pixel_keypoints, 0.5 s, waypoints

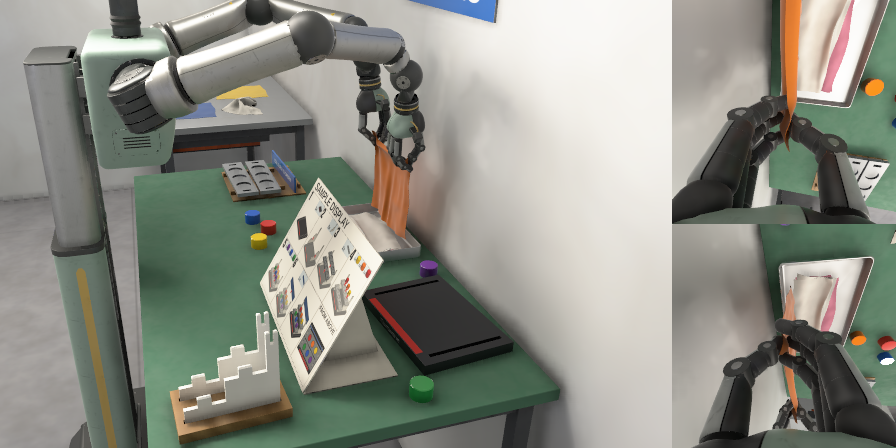R 179 -157 1606, 7 80 60, -95 23 -20, 0, tips 0 -6 146, 23 -1 145, 0 10 149, -23 -1 145. L 116 -238 1778, 15 90 41, -95 25 -20, 0, tips 0 7 145, 23 1 146, 0 -8 149, -23 3 145. Base. Camera 1617, 1 -90 -43

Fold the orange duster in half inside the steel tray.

R567354503571414503564417503t500509496i500500500m500491496r500500500 L533318504534382504543379505t500493496i500501500m500509496r500500500 B500500500
